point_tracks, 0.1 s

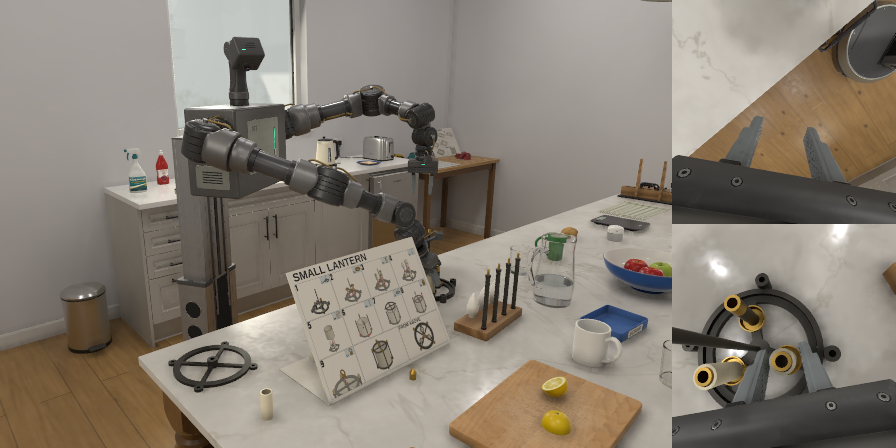R 310 181 1667, 42 74 52, 58 22 -78, 36. L 327 -126 1958, 0 96 27, -98 -6 20, 50. Base. Camera 683, 0 -96 -27
0: (418.1, 252.4, 1.604)
1: (424.3, 276.2, 1.689)
2: (436.9, 281.5, 1.645)
10: (422.3, 158.6, 1.925)
11: (411.6, 189.6, 1.964)
12: (430.1, 190.4, 1.951)
base: (0.000, 0.000, 0.000)

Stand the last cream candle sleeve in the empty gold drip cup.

0: (418.4, 248.3, 1.600)
1: (424.5, 272.3, 1.684)
2: (437.2, 277.5, 1.640)
10: (422.4, 158.6, 1.924)
11: (411.6, 189.6, 1.964)
12: (430.2, 190.4, 1.951)
